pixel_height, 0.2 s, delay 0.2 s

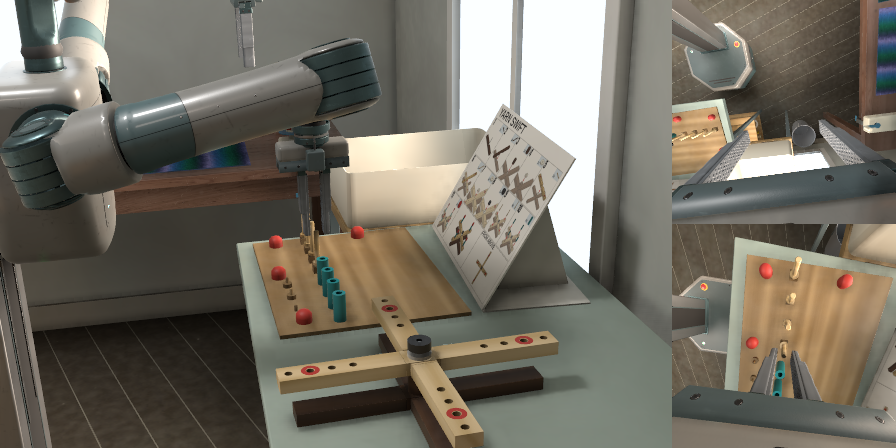R -61 574 1549, 0 100 0, 98 0 19, 25. L -220 328 2030, 0 100 0, -19 0 98, 128. Base. Camera 673, -1 34 94, 100 4 0

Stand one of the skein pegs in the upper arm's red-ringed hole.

R316237077500500500500 L245056345500500500500 B500500500
